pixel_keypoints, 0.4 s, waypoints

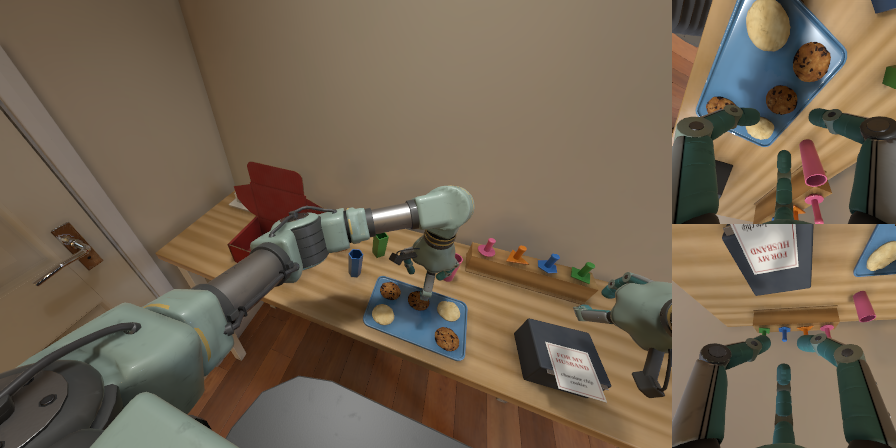R 463 145 445, 30 20 93, -58 -73 35, 36, tips 0 -26 146, 22 13 147, -23 13 147. L 220 140 642, 5 72 69, -68 -48 56, 61, tips 0 39 140, 33 -19 140, -33 -19 140. Base. Head 23 41. Camera 625, 0 -75 -66

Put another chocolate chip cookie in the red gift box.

R830639499784647497750602501i500500500m500500500 L590572607570601583593628593t500499500i500500500m500501500 B500500500
